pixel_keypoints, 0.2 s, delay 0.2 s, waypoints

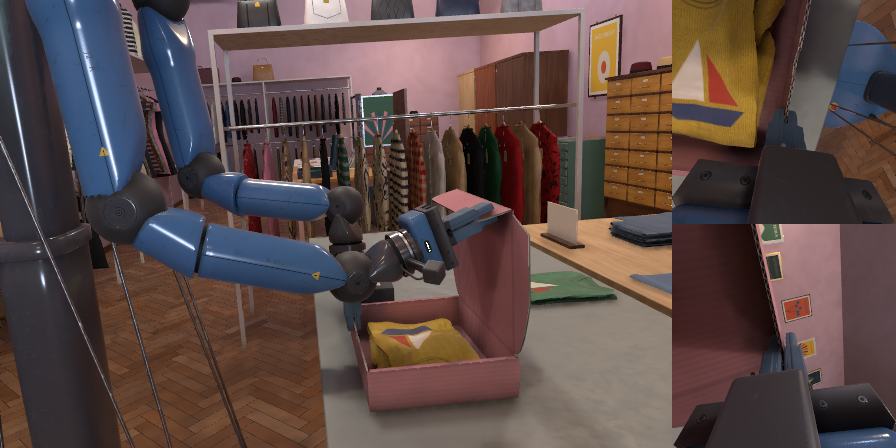R 223 -16 772, 90 -42 13, -39 -90 -20, 7. L 33 188 971, 8 100 2, -100 8 -5, 3. Base. Camera 430, -7 -98 -19

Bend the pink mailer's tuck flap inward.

R580541505650494502644475504 L511553501513647500521645500 B500500500
